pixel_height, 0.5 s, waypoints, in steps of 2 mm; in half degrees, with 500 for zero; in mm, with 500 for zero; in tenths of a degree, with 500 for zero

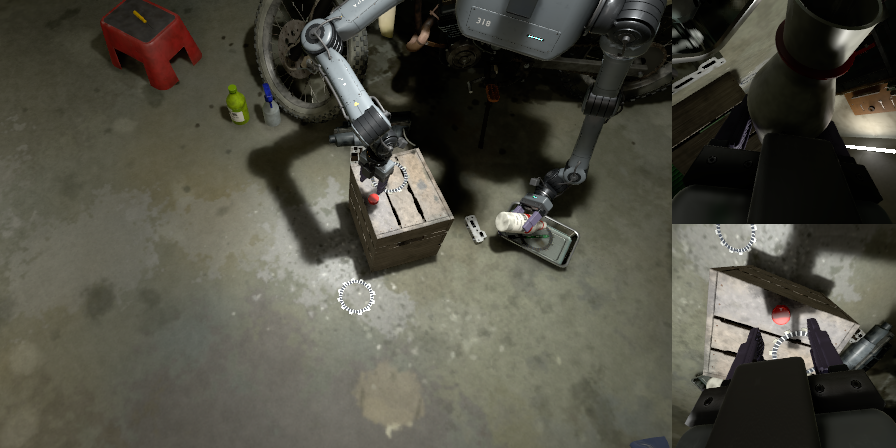R 109 1210 739, -5 100 -7, -73 1 68, 56. L 643 1471 730, -67 28 -69, 36 -68 -63, 69. Base. Camera 1613, 0 90 45, 100 0 0

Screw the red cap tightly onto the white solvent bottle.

R374190181507501494500 L513217072467522447491 B500500500
